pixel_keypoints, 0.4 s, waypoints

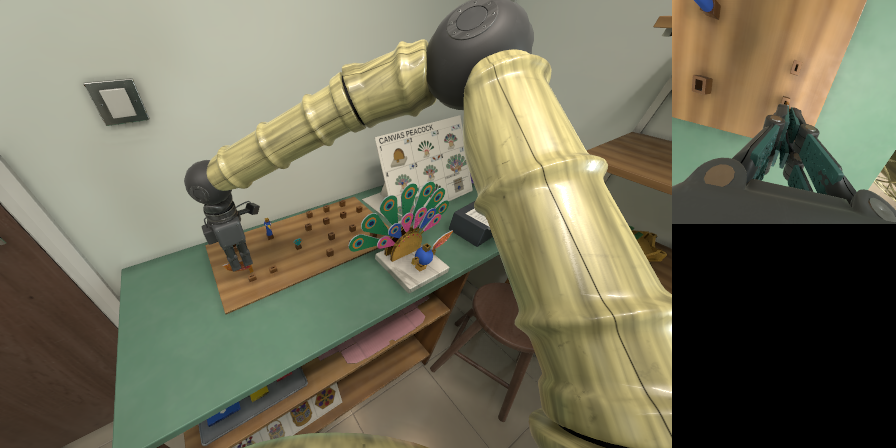R -242 93 686, 4 76 65, 50 55 -67, 2. Base. Head 0 39. Camera 596, 0 -78 -63

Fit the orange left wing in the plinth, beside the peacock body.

R406477458418533459420538466 B500500499 E502501
